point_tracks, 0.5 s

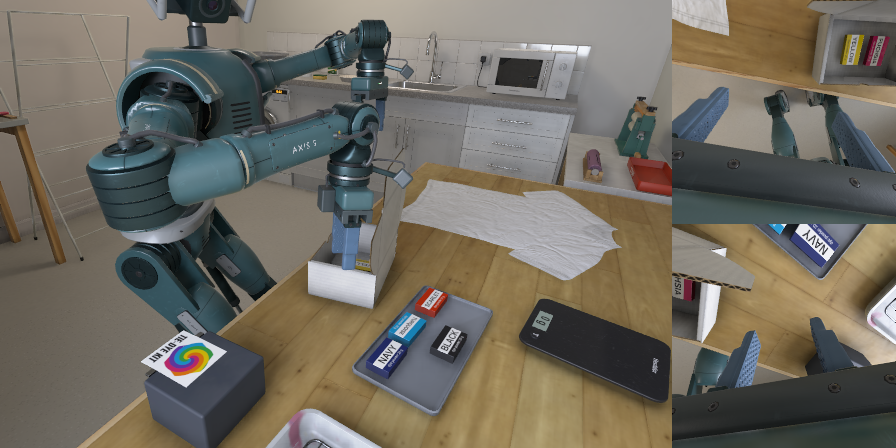R 12 49 660, -6 94 35, 25 35 -90, 54. L 81 -231 980, 0 92 38, -49 33 -80, 110. Base. Camera 506, 3 -90 -44
0: (347.8, 181.6, 0.618)
1: (336.5, 243.6, 0.693)
2: (348.7, 262.5, 0.626)
10: (369.7, 75.9, 0.935)
11: (356.4, 132.3, 0.928)
12: (379.0, 124.6, 1.033)
base: (0.000, 0.000, 0.000)

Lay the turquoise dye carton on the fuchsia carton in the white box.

0: (419.9, 218.5, 0.589)
1: (385.7, 282.7, 0.647)
2: (419.8, 303.8, 0.592)
10: (369.8, 76.0, 0.935)
11: (356.4, 132.4, 0.928)
12: (379.1, 124.7, 1.033)
